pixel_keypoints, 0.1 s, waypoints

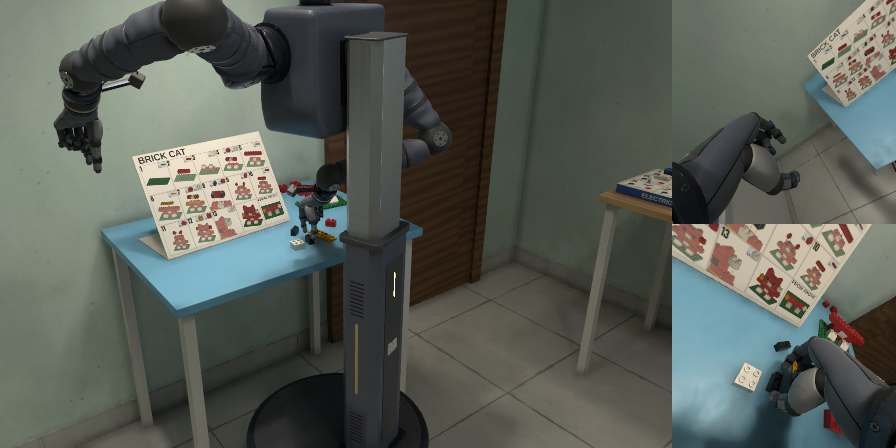R -78 23 1718, 0 92 39, -47 -34 81, 23, tips 15 20 124, 15 74 126, 6 44 74, -10 40 66, -21 39 60. L -496 -126 1208, 1 92 39, 58 31 -75, 31, tips 15 -15 124, 15 -78 125, 6 -43 74, -10 -40 66, -21 -40 59. Base. Camera 722, -1 -92 -39

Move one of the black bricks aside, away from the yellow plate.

R472459503476520505470513501t500504500i500492500m500500500r500500499l500500500 L248320500261411502254403498t500500500i500500500m500500500r500500500l500500500 B500500500
